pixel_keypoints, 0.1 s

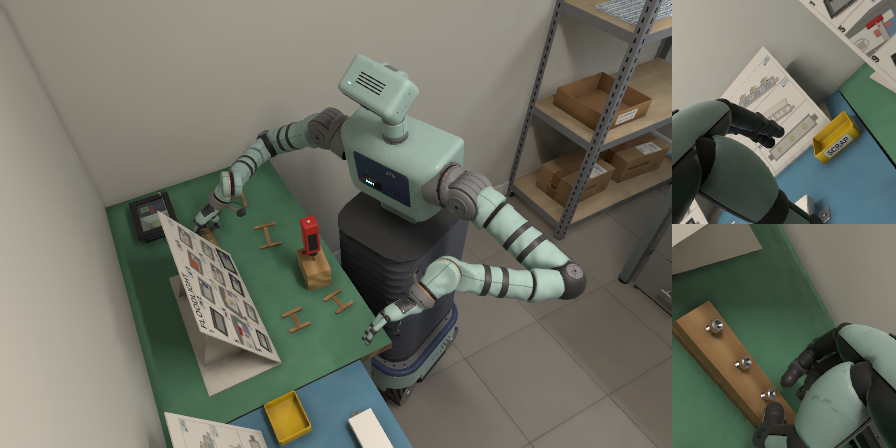R -411 25 1602, -10 59 80, -87 34 -36, 8, tips 15 24 90, 15 54 91, 6 37 62. L 107 256 1169, -34 81 48, 76 -6 65, 81, tips 13 10 103, 18 -89 104, 3 -89 105. Base. Camera 1165, -4 -70 -71

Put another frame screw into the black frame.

R367476501377507502365514499t500500500i500500500m500500500 L565605500t500500500 B500500500
